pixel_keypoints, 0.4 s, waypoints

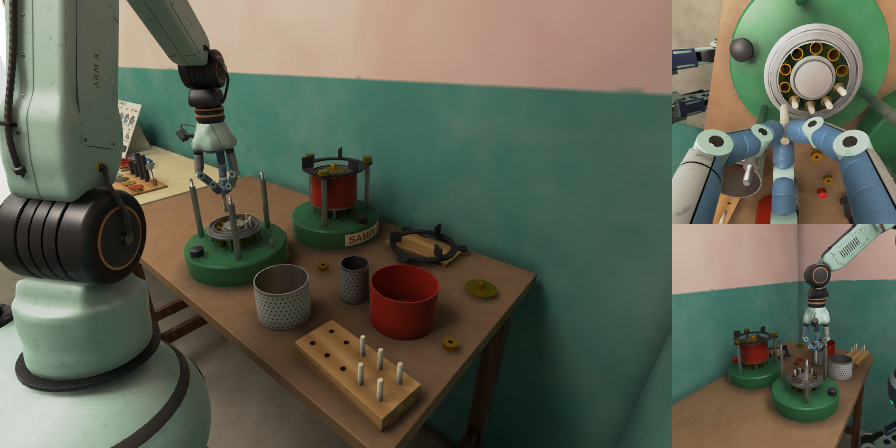R -262 -83 859, 2 90 42, 81 -27 52, 3, tips 0 -9 146, 9 5 146, -9 5 146. Base. Camera 506, -2 -90 -43

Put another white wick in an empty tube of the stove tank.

R379396525384472526391470521t500513493i482490487m518490487 B500500500
